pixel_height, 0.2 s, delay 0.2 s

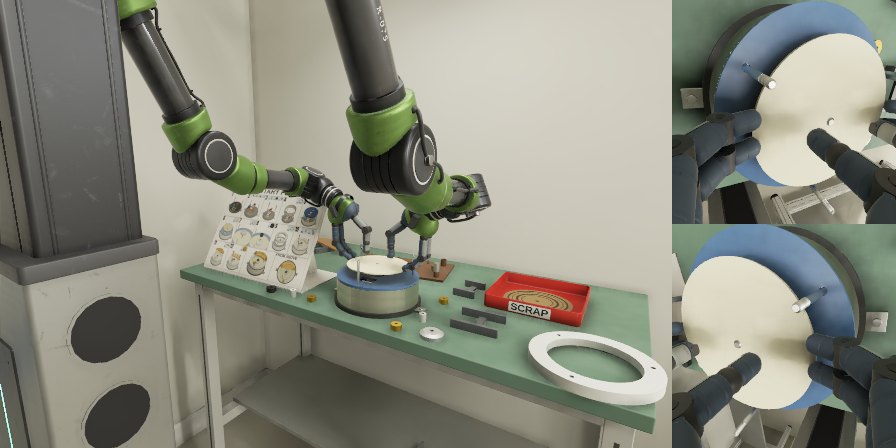R 156 286 949, -35 90 26, 73 44 -53, 33, tips 0 -26 145, 12 25 147, -12 25 147. L 55 285 1024, 35 90 -25, 73 -43 -53, 34, tips 0 26 146, 12 -25 147, -12 -25 147. Base. Camera 409, 0 20 98, 100 1 0

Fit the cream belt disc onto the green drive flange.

R398259119501500501485t500500501i500499499m500486496 L357252119499500499485t500501499i500513497m500504499 B500500500
